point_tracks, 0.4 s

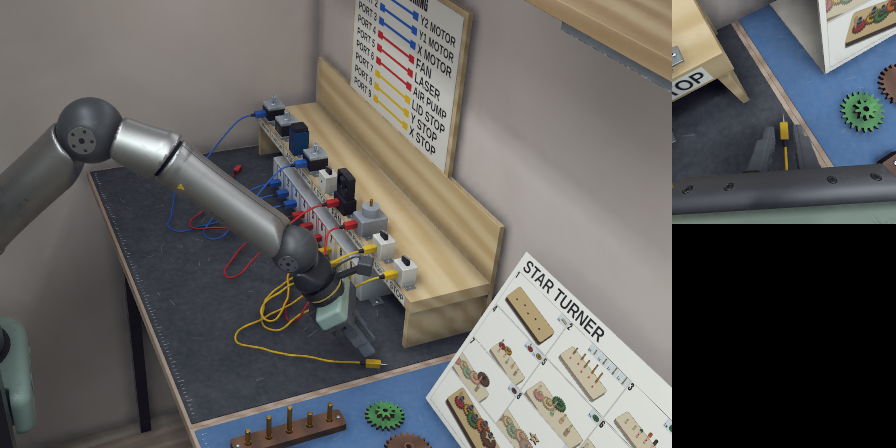R 52 203 1493, 53 73 43, -5 54 -84, 22. Camera 1025, 4 -84 -54
0: (327.9, 293.4, 1.441)
1: (366.0, 334.2, 1.511)
2: (365.4, 350.1, 1.476)

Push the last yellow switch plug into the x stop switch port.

0: (329.7, 295.4, 1.444)
1: (367.6, 336.2, 1.513)
2: (367.0, 352.1, 1.478)
